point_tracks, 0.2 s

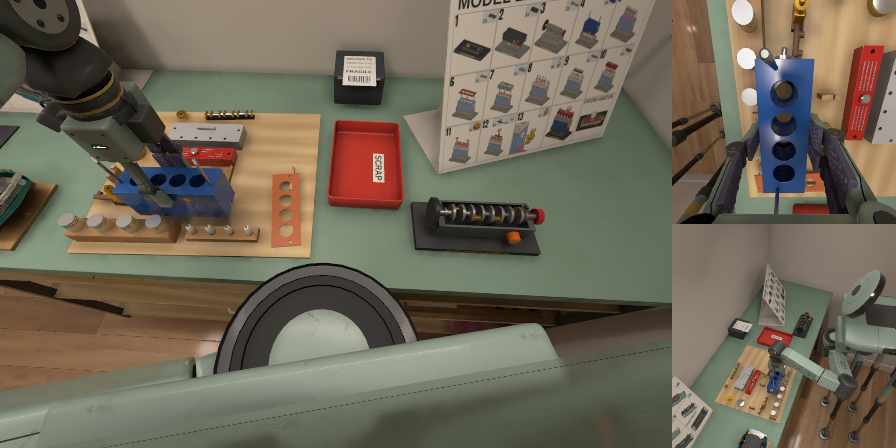R -272 -68 431, 0 48 88, 3 -88 48, 54. Base. Head -8 61. Camera 448, 0 -48 -88
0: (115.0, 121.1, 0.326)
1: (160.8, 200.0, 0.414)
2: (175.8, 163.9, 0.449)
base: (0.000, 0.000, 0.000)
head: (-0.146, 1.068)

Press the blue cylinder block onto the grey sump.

0: (116.2, 118.2, 0.322)
1: (162.5, 195.9, 0.412)
2: (176.8, 164.4, 0.443)
